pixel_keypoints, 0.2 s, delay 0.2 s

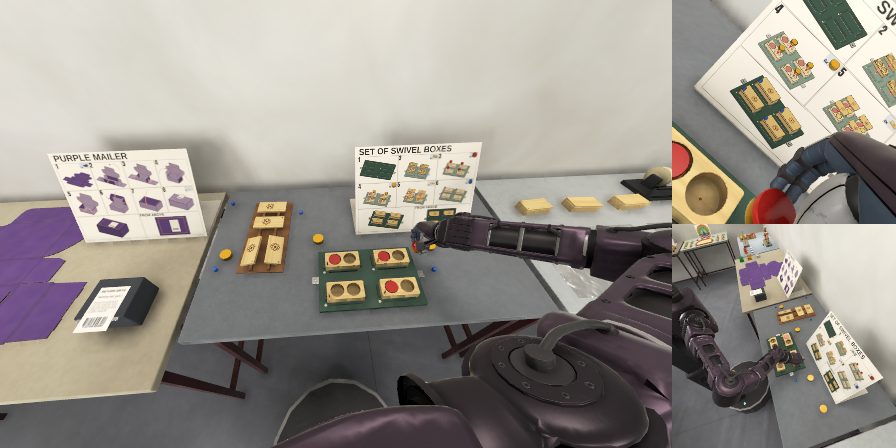R 245 63 663, 0 66 76, -9 -75 65, 31, tips 13 18 104, 20 61 105, 5 61 105, -8 36 47, -18 35 42. Base. Camera 645, 0 -66 -75

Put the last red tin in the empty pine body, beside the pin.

R563507452558555468550541450t501516496i498491498m500492498r500500500l500500500 B500500500
